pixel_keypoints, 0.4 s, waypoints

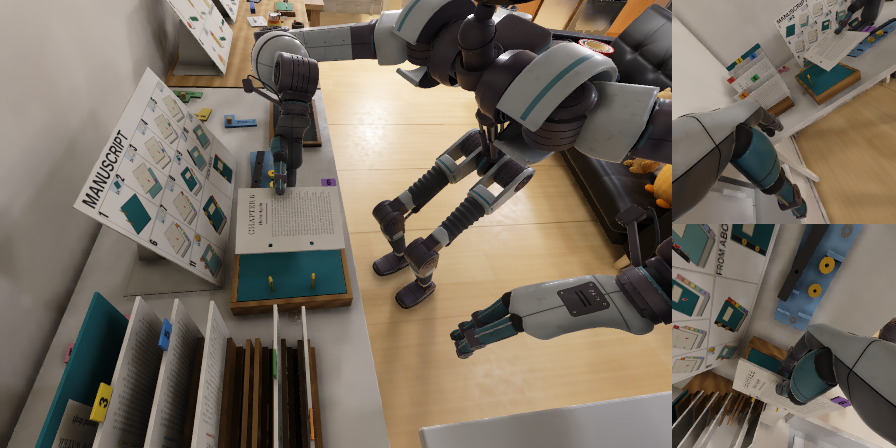R -118 -71 673, -1 87 -49, -7 49 87, 0, tips 21 47 153, 30 66 154, 6 67 154. L 260 170 482, -9 64 77, 99 -4 14, 119, tips 22 14 152, 30 -130 154, 6 -130 154. Base. Camera 614, 8 -63 -77

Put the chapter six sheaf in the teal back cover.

R449410458443473449445483459t502522492i499489495m500494497 L715613500707659500625671500 B500500500
